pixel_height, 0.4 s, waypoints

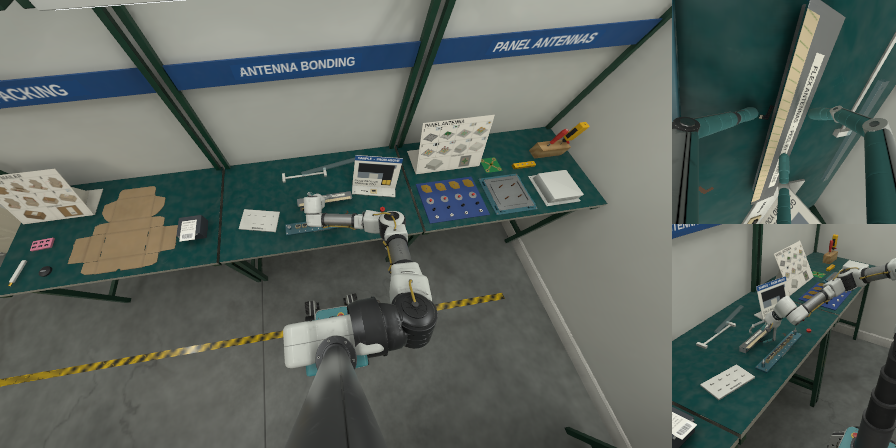R -86 1123 661, 7 83 56, 10 -56 82, 76, tips 0 -46 200, 38 22 199, -37 22 199. Base. Camera 1161, 0 91 41, 100 0 0

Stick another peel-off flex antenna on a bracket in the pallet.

R320199043495446500499t500502499i500500500m500500500 B500500500
